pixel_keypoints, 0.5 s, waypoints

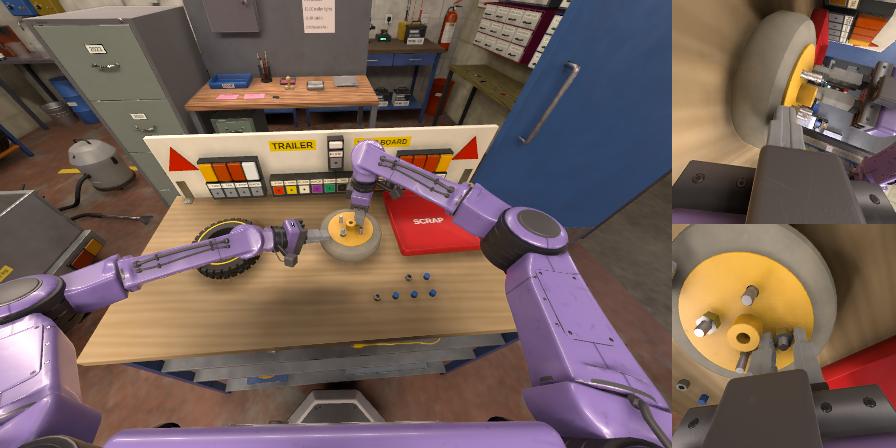R 74 -19 685, 0 66 75, 28 -72 64, 22. L -34 32 649, 85 -4 53, 33 -73 -59, 0. Base. Head -1 48. Camera 570, 0 -67 -74

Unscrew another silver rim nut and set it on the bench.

R527443503523492512523485492 L448520506489513507486521507 B500500500
